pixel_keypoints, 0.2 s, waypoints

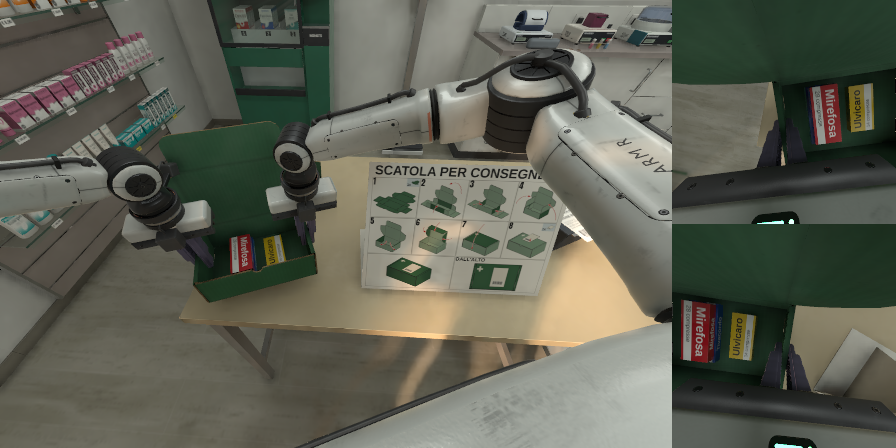R -70 33 597, -3 59 80, 95 -22 20, 9. L -295 84 550, -3 59 80, 96 -22 20, 9. Base. Head -17 48. Camera 1358, 0 -67 -74

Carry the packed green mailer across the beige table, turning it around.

R468488546468533541475530538 L350526551379564541369568545 B500500500 E501499
